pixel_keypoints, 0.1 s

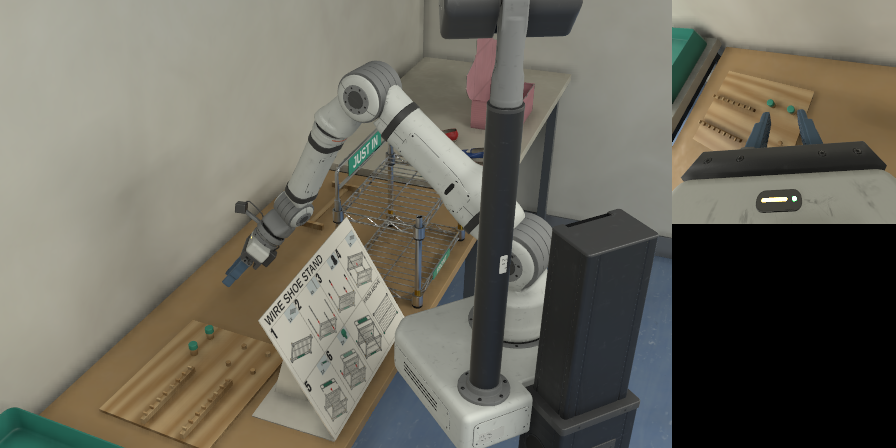R -240 119 1819, -66 70 28, 2 -35 94, 38. Base. Camera 1196, -3 -86 -51

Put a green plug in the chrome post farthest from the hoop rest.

R415547510385612512386593510 B500500500
